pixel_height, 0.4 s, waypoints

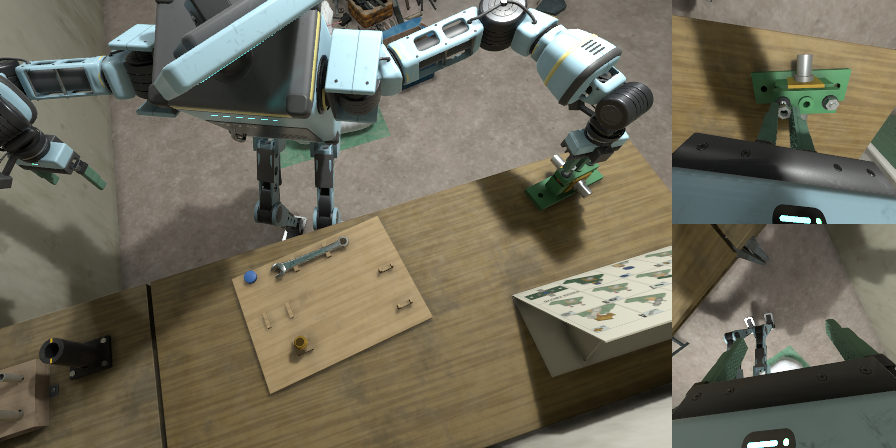R -648 726 461, 0 100 0, -99 0 16, 110. L 506 846 522, 0 100 0, 98 0 19, 16. Base. Camera 973, -7 91 42, 100 8 0

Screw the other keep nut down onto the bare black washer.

R075180248501500500500 L571166122500500500494 B500500500
